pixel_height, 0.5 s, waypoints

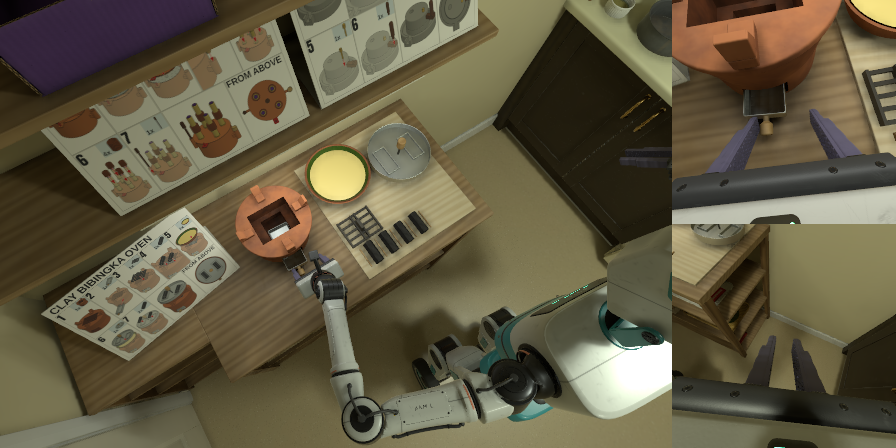R 876 1035 565, -52 74 42, 64 1 77, 26. L -87 1193 269, -28 85 45, 85 0 53, 82. Base. Camera 1229, 0 95 32, 100 0 0

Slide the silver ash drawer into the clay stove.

R627156194 L302255035499499499500 B500500500
